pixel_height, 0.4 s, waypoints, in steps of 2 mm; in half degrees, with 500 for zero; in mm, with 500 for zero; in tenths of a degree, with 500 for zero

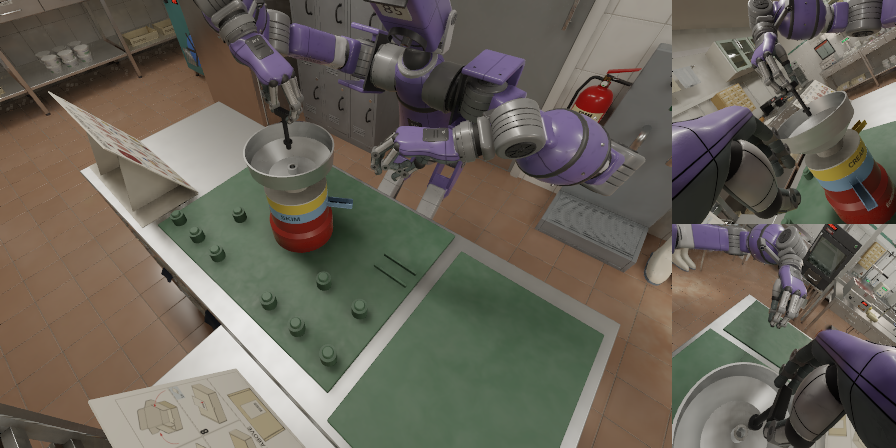R -118 347 584, 1 100 0, 75 -1 -66, 38, tips 15 19 124, 24 72 126, 7 73 125, -10 43 56. L 87 418 479, -46 88 12, 86 48 -16, 22, tips 15 -28 124, 24 -66 125, 6 -65 125, -10 -40 66. Base. Camera 1585, -3 77 64, 100 4 0

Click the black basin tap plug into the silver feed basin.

R285127600499500500485t501515497i499492498m500493498r500499500 L387169584500500500501t500500500m500500500r500500500 B500500500
